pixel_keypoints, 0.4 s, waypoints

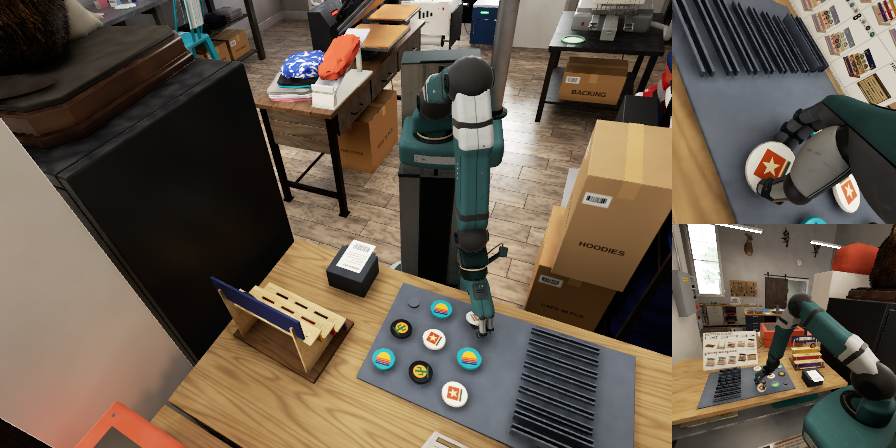R 371 249 1043, 13 65 75, 3 75 -66, 45, tips 15 17 125, 24 77 125, 6 77 126. Base. Camera 1845, -13 -72 -68

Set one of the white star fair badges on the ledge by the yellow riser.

R646602503637625498643652507t500508500i500495500m500493500 B500500500
